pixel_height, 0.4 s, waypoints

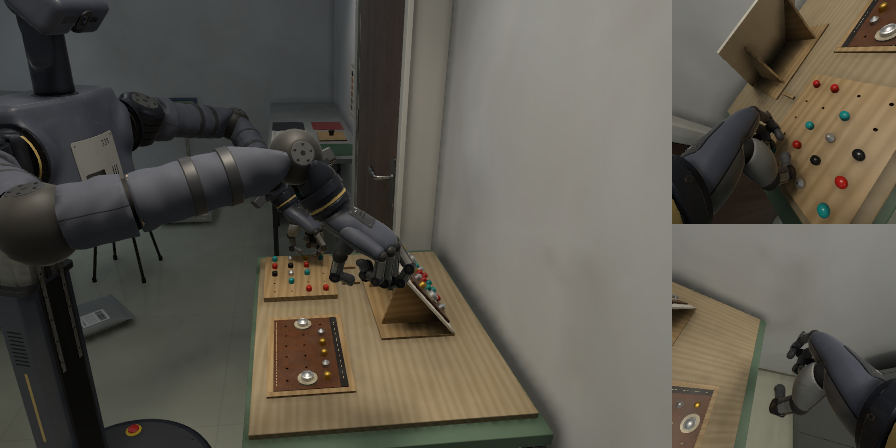R 52 371 640, 0 100 0, 98 0 -20, 28, tips 16 17 107, 16 77 108, 6 43 74, -10 40 66, -21 39 59. L -70 579 1163, 0 100 0, -94 0 34, 10, tips 17 -29 106, 18 -65 107, 7 -43 74, -10 -40 66, -21 -39 60. Base. Camera 625, 0 39 92, 100 -1 0

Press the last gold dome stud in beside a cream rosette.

R369289254500500500501t500500499i500500500m500500500r500500500l500500499 L305252041500502501499t500500500i499501500m500500500l500500500 B500500500
